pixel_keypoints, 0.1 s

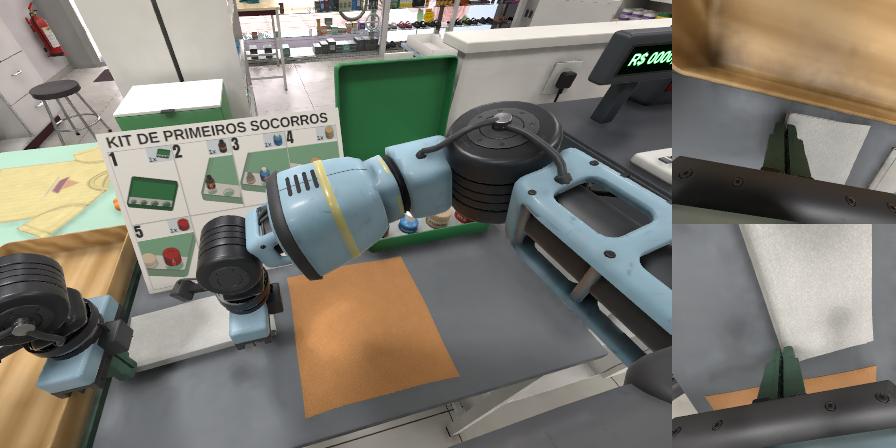R -124 183 487, 0 70 71, -24 -69 69, 2. L -325 225 445, 0 71 70, -24 -68 69, 2. Base. Head -15 45. Camera 1300, 0 -71 -71

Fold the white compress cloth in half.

R412618500428688490427657510 L243681500294711511288747489 B500500500
